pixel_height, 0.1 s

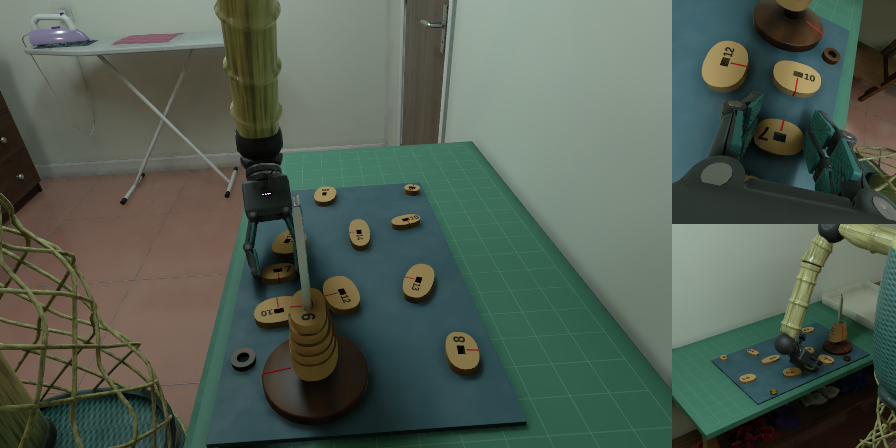R -123 459 598, 13 71 -70, -98 0 -19, 60. Camera 498, -3 54 84, 100 5 0

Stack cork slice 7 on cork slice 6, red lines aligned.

R276261045500500500495
